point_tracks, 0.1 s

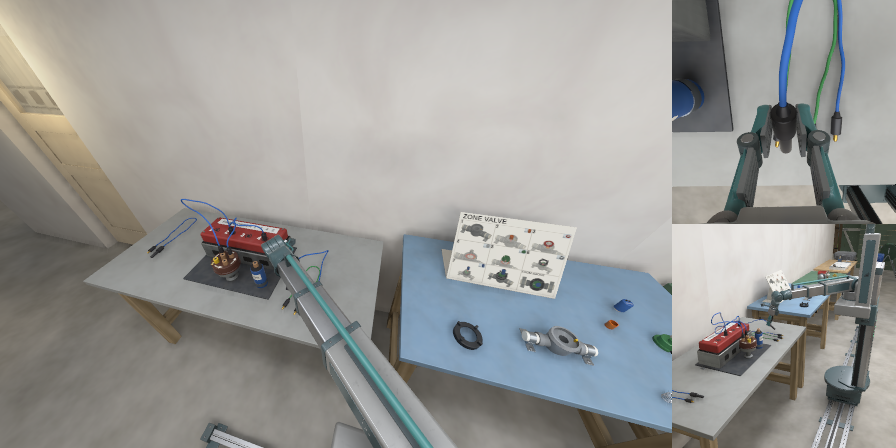R -194 212 953, 7 57 82, 97 14 -18, 22. Base. Camera 901, 0 -78 -63
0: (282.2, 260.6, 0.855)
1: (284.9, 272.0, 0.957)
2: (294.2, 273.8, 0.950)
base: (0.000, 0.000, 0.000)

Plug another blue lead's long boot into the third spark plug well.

0: (267.7, 255.1, 0.848)
1: (275.4, 261.7, 0.960)
2: (279.9, 262.2, 0.958)
